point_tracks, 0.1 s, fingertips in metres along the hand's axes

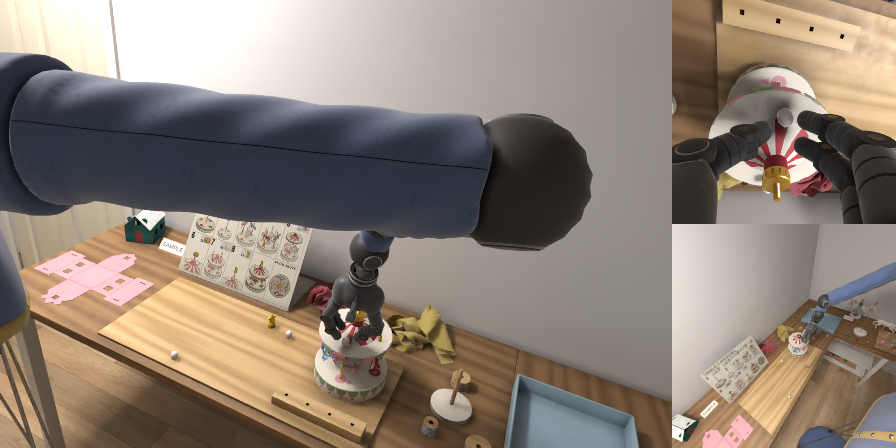R 30 246 1056, -13 75 65, -94 -31 17, 24, tips 0 -24 177, 15 23 178, -15 22 178. Base. Camera 1645, 10 -89 -45
0: (356.6, 296.7, 0.978)
1: (357.2, 333.8, 1.052)
2: (339.2, 327.1, 1.059)
3 thumb: (0.000, -0.024, 0.177)
4 index: (0.015, 0.023, 0.178)
5 middle: (-0.015, 0.022, 0.178)
base: (0.000, 0.000, 0.000)

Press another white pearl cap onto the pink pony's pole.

0: (362.9, 305.0, 0.971)
1: (357.7, 336.5, 1.056)
2: (340.2, 328.3, 1.060)
